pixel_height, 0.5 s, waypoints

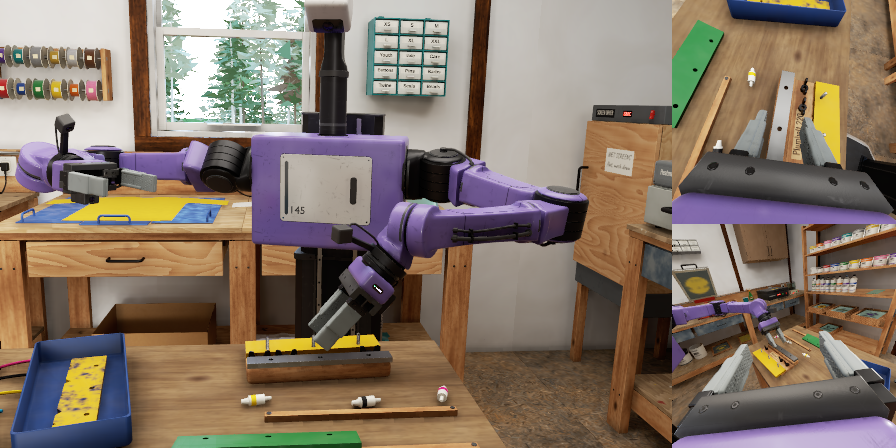R -341 139 974, 88 7 -47, -47 -5 -88, 94. L -13 340 854, -65 75 -11, -17 0 99, 48. Camera 413, 0 20 98, 100 -2 0

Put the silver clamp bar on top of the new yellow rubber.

R125184274 L322335067500500500500
